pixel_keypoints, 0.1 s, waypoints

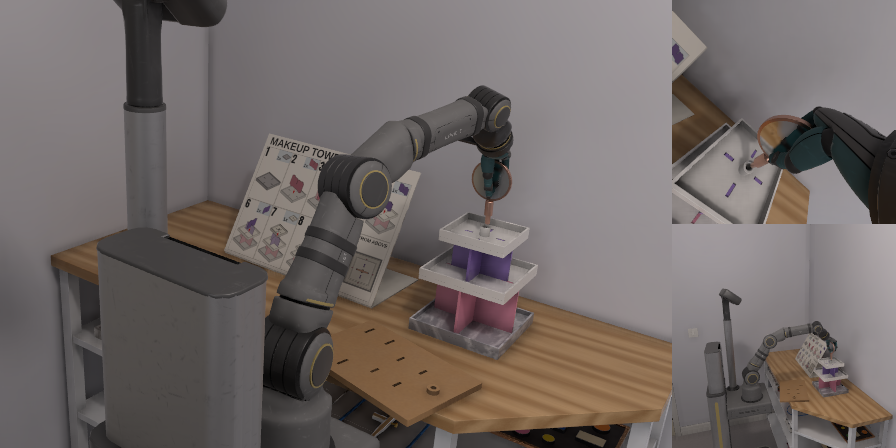R 296 -64 1480, -4 90 43, 56 -34 76, 4, tips 12 29 105, 18 45 106, 3 45 105. Base. Camera 736, 6 -93 -36

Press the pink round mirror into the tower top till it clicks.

R661366499651457502655453499t500503499i500498499m500499500 B501499500
